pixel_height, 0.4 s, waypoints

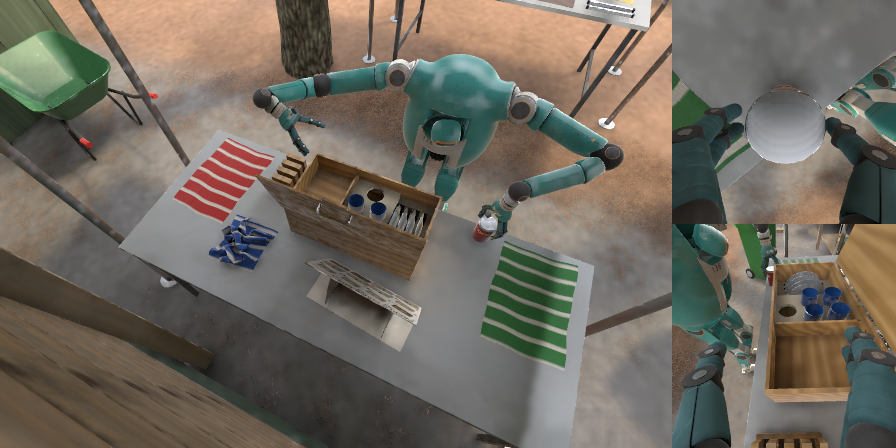R -122 1015 957, 77 53 -36, -42 -1 -91, 126, tips 0 -75 146, 12 74 147, -12 74 147. L 590 1292 709, -14 99 -5, -33 0 94, 91, tips 0 55 146, 12 -54 147, -12 -54 146. Base. Camera 1382, -3 87 49, 100 3 0

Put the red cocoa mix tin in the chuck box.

R312137368500500500500t500500500i500501500m500500500 L487225090500501500487t500493500i500506500m500508500 B501500500
